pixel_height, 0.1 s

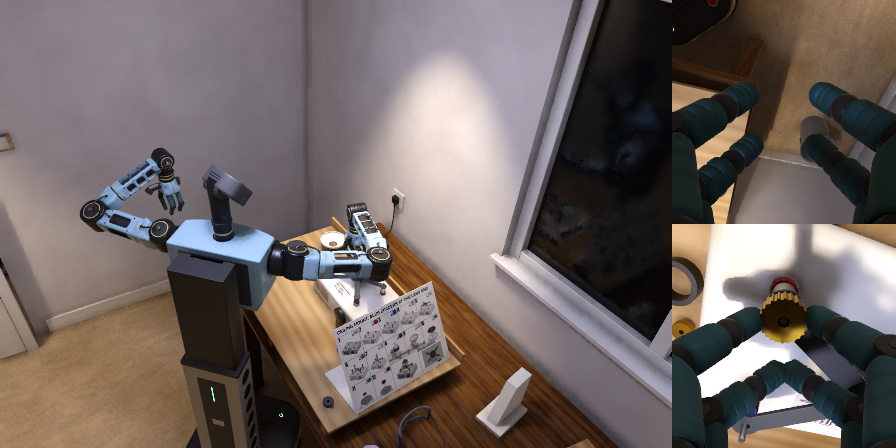R 110 1375 1614, 0 100 0, 74 0 -67, 21, tips 18 -18 131, 19 19 132, -19 5 127, -19 -5 127. L -616 1207 1691, 0 100 0, -70 0 71, 28, tips 19 22 131, 19 -22 131, -19 -21 131, -19 21 131. Base. Camera 1607, 2 60 80, 100 -3 0

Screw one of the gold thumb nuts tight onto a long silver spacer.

R353255231500528500485t500519493i500469485m500484492r500515492 L172207400500500500501t500500500i500499500m500500500r500500500 B500500500
